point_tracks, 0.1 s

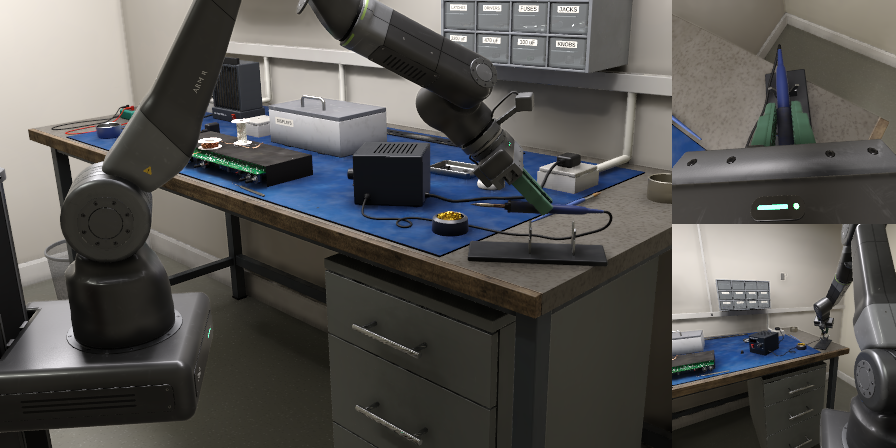R 325 -33 1219, 70 71 13, -22 39 -89, 17. Camera 462, -4 -95 -32
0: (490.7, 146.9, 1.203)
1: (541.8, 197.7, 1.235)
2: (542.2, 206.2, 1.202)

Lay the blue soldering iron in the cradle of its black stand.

0: (496.6, 155.7, 1.207)
1: (547.7, 208.0, 1.231)
2: (548.0, 212.7, 1.213)
